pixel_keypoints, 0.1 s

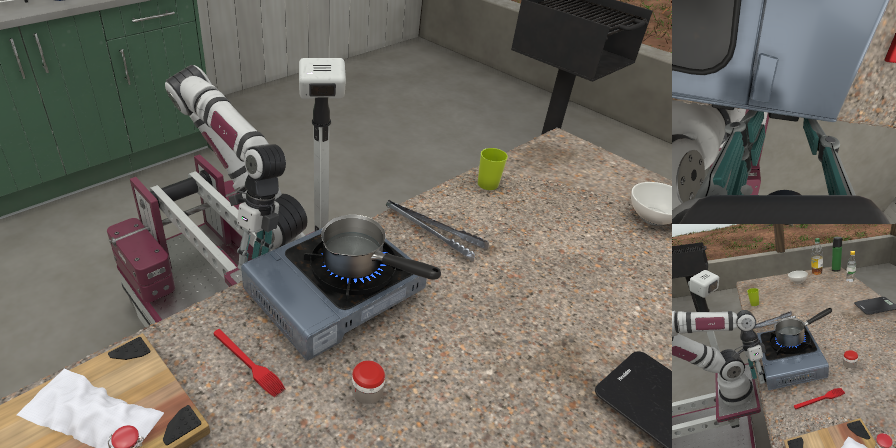R -194 82 1354, -18 87 46, -60 28 -75, 46. Camera 1719, 2 -78 -62

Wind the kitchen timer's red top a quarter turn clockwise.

R422476496426538496406551496
